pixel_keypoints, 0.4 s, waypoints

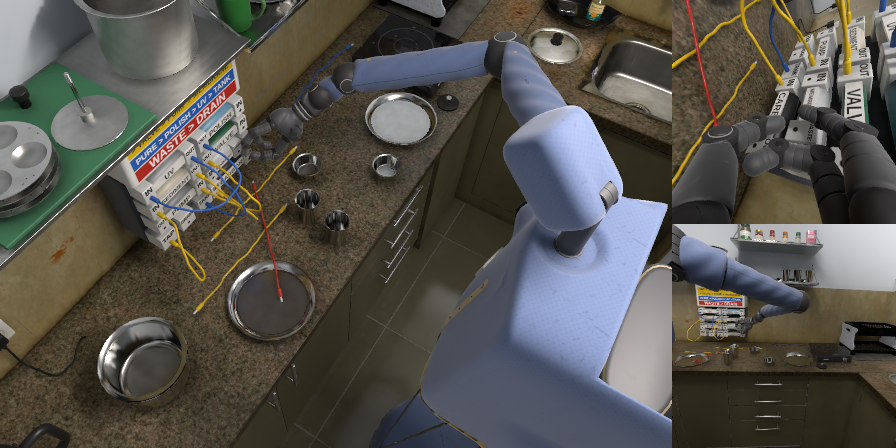R -248 -209 1703, -78 60 19, -55 -50 -67, 0, tips 0 -10 169, 15 28 178, -15 -25 119. Base. Camera 1502, 0 -55 -83

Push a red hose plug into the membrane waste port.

R449358497421399498417393498t500501500i500501500m500500500 B500500500
